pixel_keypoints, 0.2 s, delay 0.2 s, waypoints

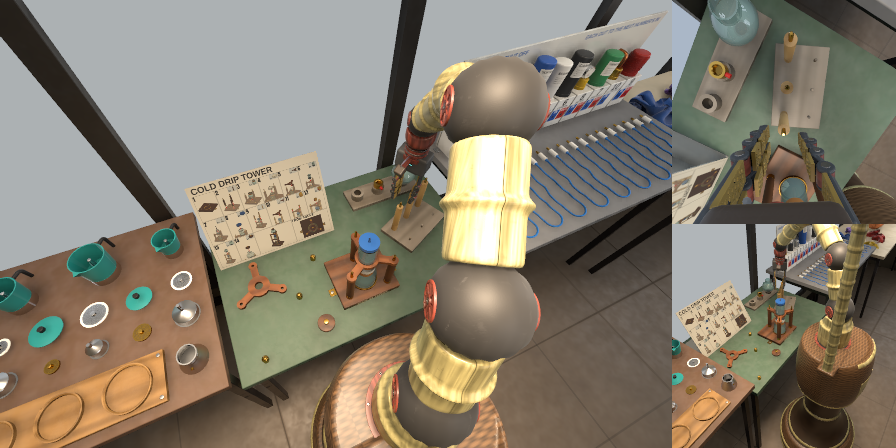R 216 -95 983, 0 57 82, 81 48 -33, 40. Base. Head -23 55. Camera 962, 0 -57 -82

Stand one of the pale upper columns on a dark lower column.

R572420518557454516573466515 B500499500 E495501
